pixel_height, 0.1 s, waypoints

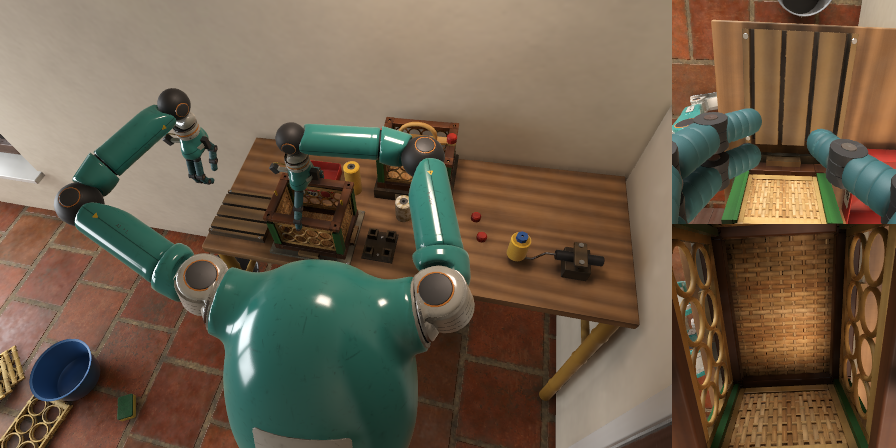R -196 953 760, -1 100 1, 26 0 97, 126, tips 0 -87 138, 12 87 138, -12 87 138. L -456 877 825, 0 100 0, 27 0 96, 27, tips 0 23 145, 12 -21 147, -12 -21 146. Base. Camera 1106, -10 81 58, 99 13 0

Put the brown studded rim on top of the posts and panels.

R308202143500502499500t500511505i500491504m500490505 L210172229500500500499t500500500i500499500m500500500 B500500500
